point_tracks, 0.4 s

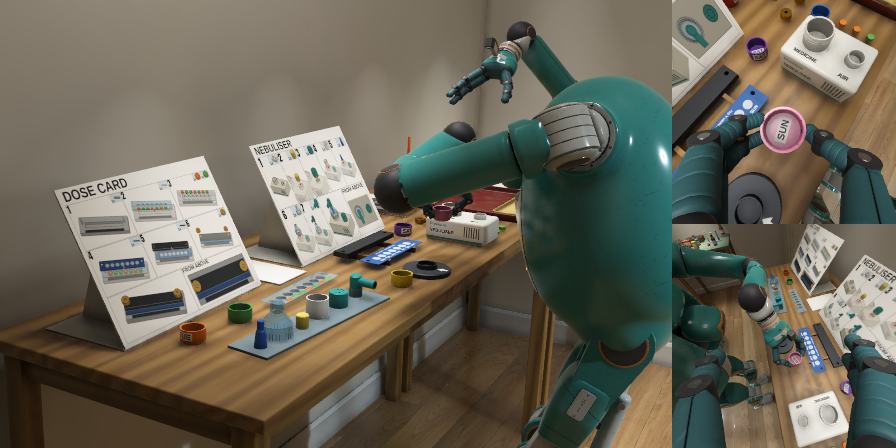R 340 -302 2071, -53 72 -45, -74 -13 66, 126, tips 0 -75 146, 12 74 147, -12 74 147. L 255 -33 2071, -6 66 75, 100 3 5, 38, tips 0 28 145, 12 -28 146, -12 -27 146. Base. Camera 602, 3 -97 -25
0: (500.2, 63.9, 2.125)
1: (504.5, 97.0, 2.023)
2: (452.5, 95.1, 2.119)
3: (0.000, -0.075, 0.146)
4: (0.012, 0.074, 0.147)
5: (-0.012, 0.074, 0.147)
10: (449.9, 173.7, 1.981)
11: (454.2, 209.5, 2.072)
12: (430.0, 208.8, 2.069)
13: (0.000, 0.028, 0.145)
14: (0.012, -0.028, 0.146)
15: (-0.012, -0.027, 0.146)
base: (0.000, 0.000, 0.000)

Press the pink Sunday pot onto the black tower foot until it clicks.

0: (500.2, 63.8, 2.125)
1: (504.6, 96.9, 2.023)
2: (452.5, 95.0, 2.119)
10: (438.4, 182.4, 1.898)
11: (443.8, 220.9, 1.984)
12: (424.8, 219.5, 1.987)
13: (0.000, -0.001, 0.133)
14: (0.012, -0.005, 0.139)
15: (-0.012, -0.004, 0.139)
